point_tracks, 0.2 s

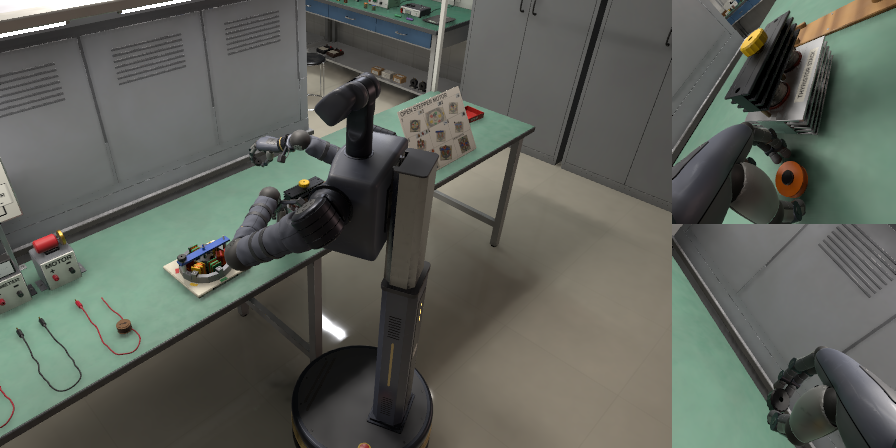R -293 -238 2068, -37 53 77, -86 -51 -6, 22, tips 15 28 125, 24 65 125, 7 65 126, -10 43 56, -22 41 51. L -202 7 2020, -1 80 59, -7 59 -80, 52, tips 15 -14 125, 24 -80 125, 7 -81 125, -10 -40 66, -21 -39 60. Base. Camera 1997, 1 -81 -59
0: (266.4, 139.9, 1.976)
1: (262.7, 163.2, 2.069)
2: (253.1, 157.5, 2.067)
3: (0.015, 0.028, 0.125)
4: (0.024, 0.065, 0.125)
5: (0.007, 0.065, 0.126)
6: (-0.010, 0.043, 0.056)
7: (-0.022, 0.041, 0.051)
10: (279.1, 197.9, 1.949)
11: (279.1, 230.7, 1.992)
12: (282.1, 219.2, 2.049)
13: (0.015, -0.014, 0.125)
14: (0.024, -0.080, 0.125)
15: (0.007, -0.081, 0.125)
16: (-0.010, -0.040, 0.066)
17: (-0.021, -0.039, 0.060)
base: (0.000, 0.000, 0.000)

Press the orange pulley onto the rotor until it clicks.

0: (264.8, 147.4, 1.941)
1: (257.2, 169.9, 2.031)
2: (250.5, 167.1, 2.024)
3: (0.016, 0.047, 0.119)
4: (0.023, 0.054, 0.122)
5: (0.006, 0.057, 0.123)
6: (-0.011, 0.042, 0.056)
7: (-0.021, 0.041, 0.051)
10: (279.1, 197.9, 1.949)
11: (279.1, 230.7, 1.992)
12: (282.1, 219.1, 2.049)
13: (0.015, -0.013, 0.125)
15: (0.006, -0.081, 0.125)
